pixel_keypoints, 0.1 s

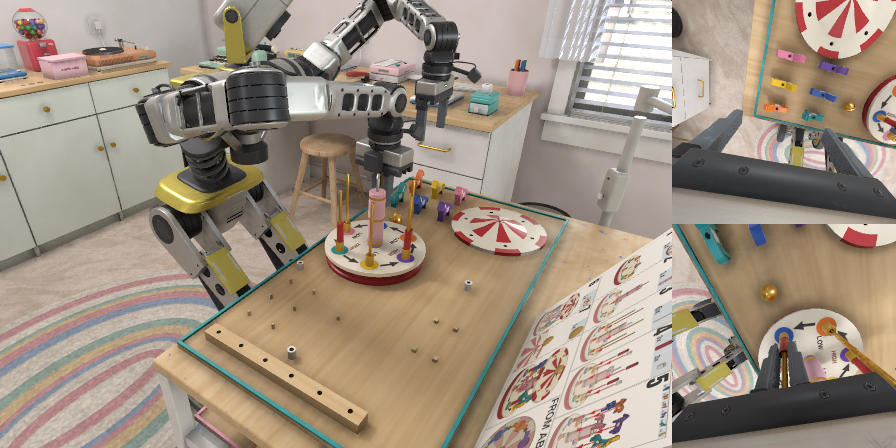R 96 -51 947, 0 87 49, 74 33 -58, 12. L 230 -231 1093, 0 87 50, -56 41 -72, 110. Base. Camera 527, 0 -87 -50

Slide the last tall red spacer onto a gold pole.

R547382499535458504552468496 L599281500 B500500500
